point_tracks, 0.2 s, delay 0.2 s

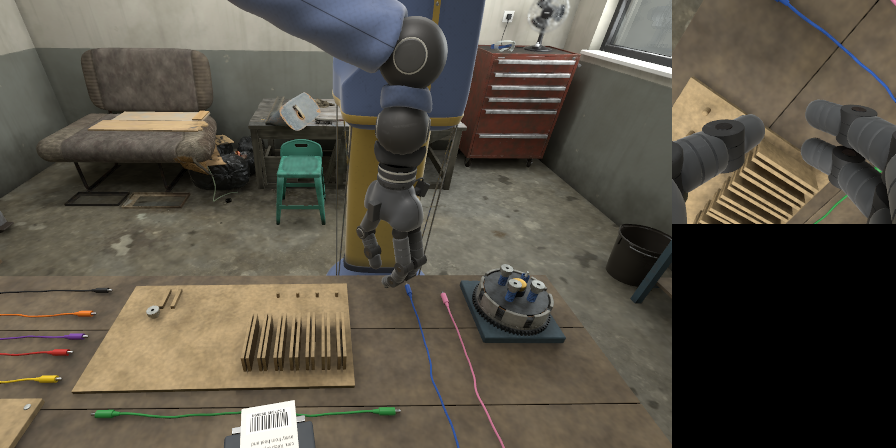R 91 80 648, -2 83 55, 59 46 -67, 27, tips 0 -25 176, 15 24 178, -15 24 179. Base. Camera 579, 1 -82 -57
0: (390.9, 211.1, 0.582)
1: (375.5, 259.2, 0.664)
2: (392.8, 272.8, 0.632)
3: (0.000, -0.025, 0.176)
4: (0.015, 0.024, 0.178)
5: (-0.015, 0.024, 0.179)
base: (0.000, 0.000, 0.000)

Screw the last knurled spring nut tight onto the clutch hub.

0: (329.4, 214.0, 0.585)
1: (320.7, 261.6, 0.667)
2: (336.5, 274.6, 0.637)
5: (-0.015, 0.024, 0.178)
